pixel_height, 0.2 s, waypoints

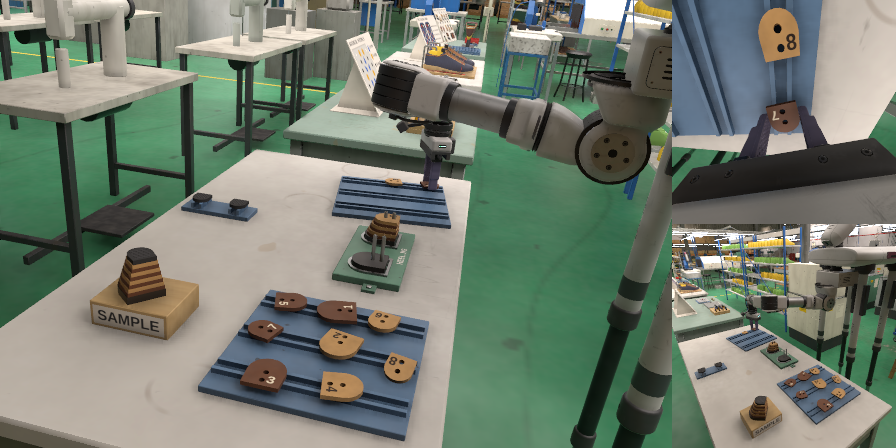R 272 463 1408, 1 100 0, -11 0 99, 40. Base. Camera 494, 3 39 92, 100 -8 0

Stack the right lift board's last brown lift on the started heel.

R429181031500500500491 B500500500
